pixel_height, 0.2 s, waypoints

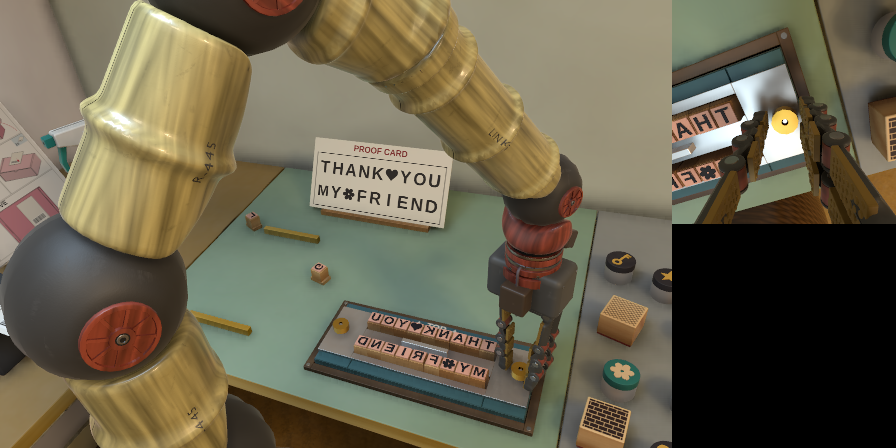R 180 627 528, -1 100 -1, 74 0 -67, 30. Base. Camera 675, -7 57 82, 99 11 0

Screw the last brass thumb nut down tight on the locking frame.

R520355062501475500500 B500500500
